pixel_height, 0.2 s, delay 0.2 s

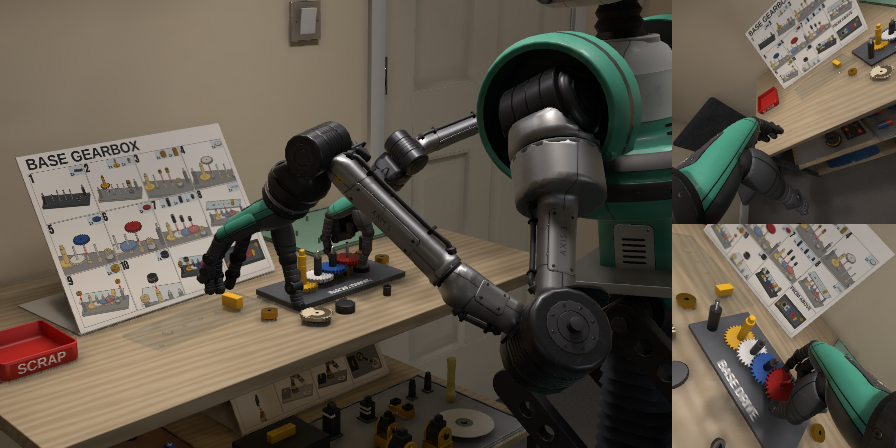R 18 529 1615, 0 100 -1, -93 1 38, 28, tips 15 17 124, 15 75 126, 6 45 63, -10 42 56, -22 41 51. L -94 406 1099, 0 100 0, 80 0 -59, 96, tips 15 12 123, 21 -106 124, 4 -106 125, -13 -107 122, -28 -104 102. Base. Camera 580, 0 28 96, 100 0 0

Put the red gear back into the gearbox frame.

R346256048500500500504t500497500i500503500m500500500r500499500l501499501 L260290174 B500500500
